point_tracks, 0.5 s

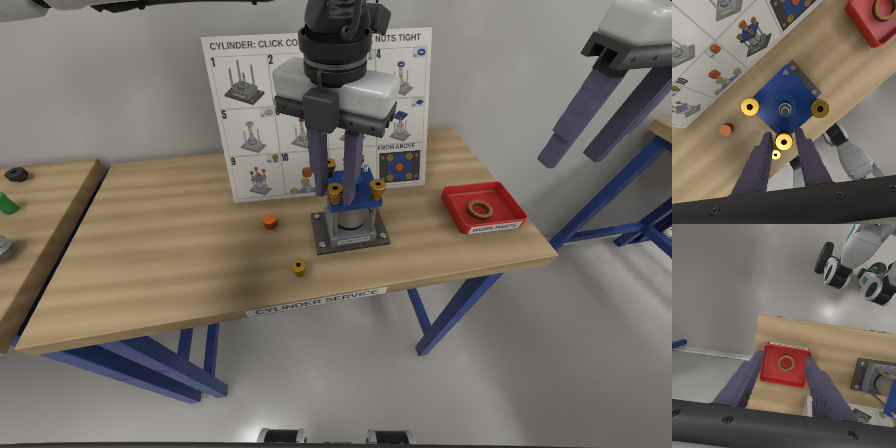R 326 -97 374, 0 64 77, -98 14 -12, 62. L -1 -50 409, 0 64 77, 91 32 -26, 33. Base. Head 0 50. Camera 425, 0 -64 -77
0: (651.3, 54.5, 0.282)
1: (599.5, 148.9, 0.379)
2: (546.4, 155.6, 0.369)
10: (334.3, 113.1, 0.317)
11: (350.7, 194.4, 0.402)
12: (318.4, 184.3, 0.416)
base: (0.000, 0.000, 0.000)
head: (0.009, 0.878)

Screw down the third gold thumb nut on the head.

0: (651.5, 54.5, 0.282)
1: (599.6, 148.9, 0.379)
2: (546.5, 155.6, 0.369)
10: (333.9, 113.4, 0.316)
11: (339.2, 186.5, 0.413)
12: (329.1, 192.7, 0.404)
